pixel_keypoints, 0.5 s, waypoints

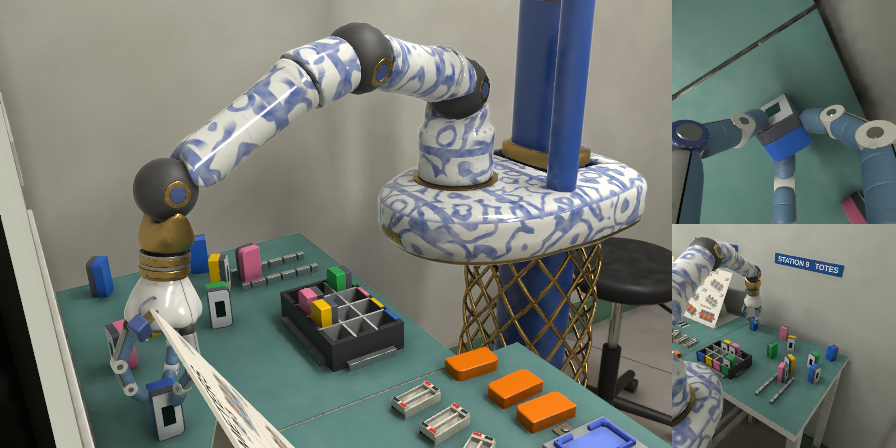R -215 205 806, -7 97 21, -84 -17 51, 30, tips 0 -23 146, 20 11 145, -20 12 146. Base. Camera 553, -4 -92 -38

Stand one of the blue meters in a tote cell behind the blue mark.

R335557492342702497322690488t500508497i492496497m510492495 B500500500
